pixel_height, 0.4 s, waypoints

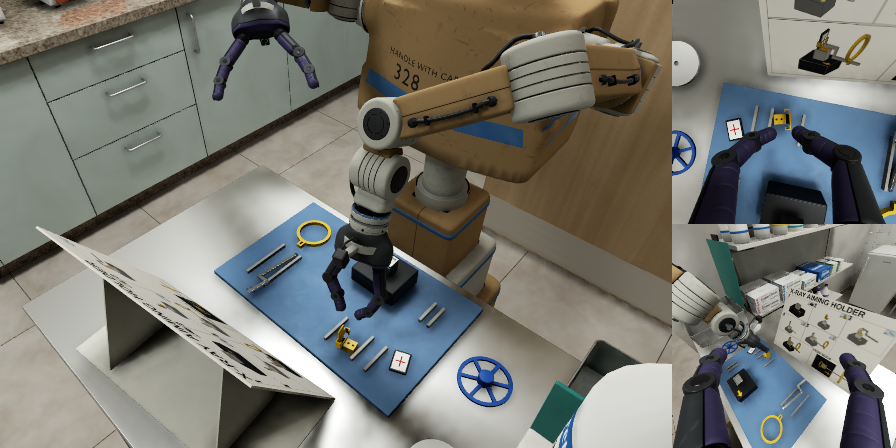R -111 386 716, 10 49 -86, -99 10 -6, 126, tips 0 -74 146, 0 74 147. L 22 664 504, -16 94 -30, -87 0 49, 17, tips 0 17 146, 0 -16 146. Base. Camera 768, 0 69 73, 100 0 0

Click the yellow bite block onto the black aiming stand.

R264085382500500500500 L349308100500500500501t500500500i500499500 B500500500
